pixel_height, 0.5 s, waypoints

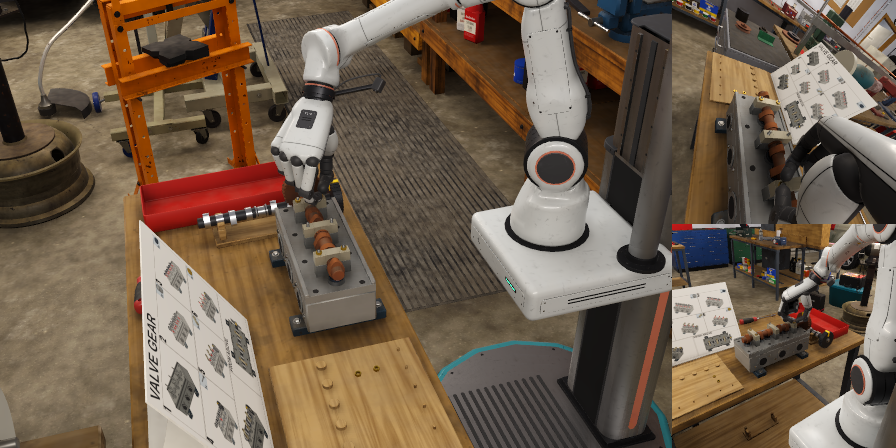R -76 808 1289, 2 100 0, -40 1 -92, 0, tips 24 51 154, 26 81 157, 9 64 89, -14 61 81, -32 59 73. Base. Camera 958, -3 56 83, 100 5 0

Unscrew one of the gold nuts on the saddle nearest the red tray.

R319196152501581503502t500498500i499503500m500499512r500496508l501498508 B500500500
